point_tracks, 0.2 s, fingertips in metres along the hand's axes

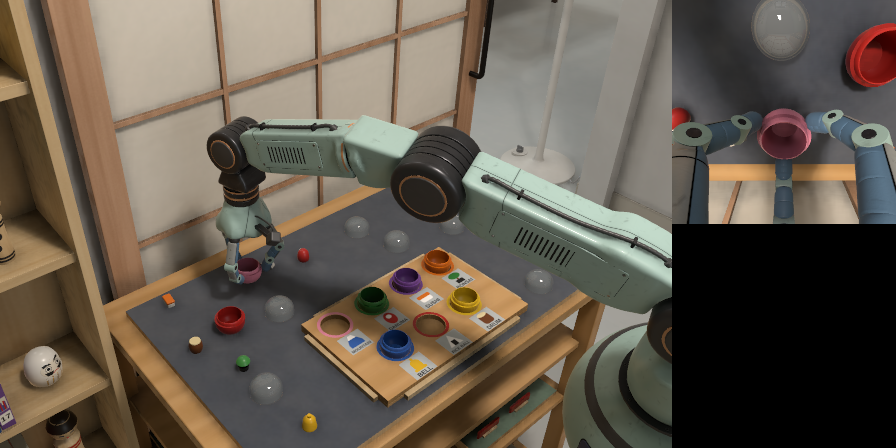R -160 77 1266, -1 81 59, -98 9 -15, 46, tips 0 -31 146, 26 16 146, -27 16 146. Base. Camera 861, 0 -81 -58
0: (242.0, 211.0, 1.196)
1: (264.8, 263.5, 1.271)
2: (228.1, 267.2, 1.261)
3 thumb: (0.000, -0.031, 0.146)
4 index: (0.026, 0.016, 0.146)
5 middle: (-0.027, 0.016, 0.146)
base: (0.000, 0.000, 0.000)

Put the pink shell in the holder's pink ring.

0: (254.3, 206.2, 1.168)
1: (272.9, 260.5, 1.243)
2: (243.6, 263.5, 1.235)
3 thumb: (0.000, -0.025, 0.144)
4 index: (0.017, 0.010, 0.143)
5 middle: (-0.018, 0.011, 0.142)
